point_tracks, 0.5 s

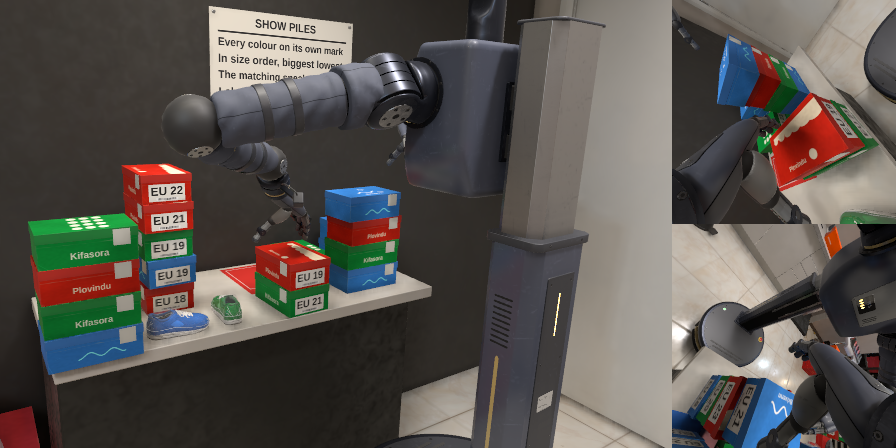R 178 -144 1443, -40 90 14, 42 32 -85, 96, tips 15 -26 115, 21 119 116, 4 119 118, -12 120 114, -28 115 94. L -132 34 1284, -39 81 44, -71 5 -71, 96, tips 15 26 115, 21 -119 116, 4 -119 117, -12 -120 113, -28 -114 95. Base. Camera 508, 4 -97 -23
0: (420.6, 127.7, 1.427)
1: (390.5, 164.4, 1.492)
2: (413.3, 174.6, 1.394)
3: (0.015, -0.026, 0.115)
4: (0.021, 0.119, 0.116)
5: (0.004, 0.119, 0.118)
6: (-0.012, 0.120, 0.114)
7: (-0.028, 0.115, 0.094)
10: (297.4, 195.3, 1.231)
11: (259.9, 239.0, 1.243)
12: (297.9, 235.8, 1.325)
13: (0.015, 0.026, 0.115)
14: (0.021, -0.119, 0.116)
15: (0.004, -0.119, 0.117)
16: (-0.012, -0.120, 0.113)
17: (-0.028, -0.114, 0.095)
base: (0.000, 0.000, 0.000)

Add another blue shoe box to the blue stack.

0: (384.1, 137.2, 1.421)
1: (352.4, 173.6, 1.474)
2: (378.1, 184.2, 1.383)
3: (0.014, -0.025, 0.115)
4: (0.021, 0.119, 0.115)
7: (-0.028, 0.117, 0.093)
10: (262.0, 182.8, 1.159)
11: (222.7, 231.6, 1.143)
12: (252.2, 225.5, 1.248)
13: (0.015, 0.025, 0.115)
15: (0.004, -0.120, 0.118)
17: (-0.028, -0.116, 0.093)
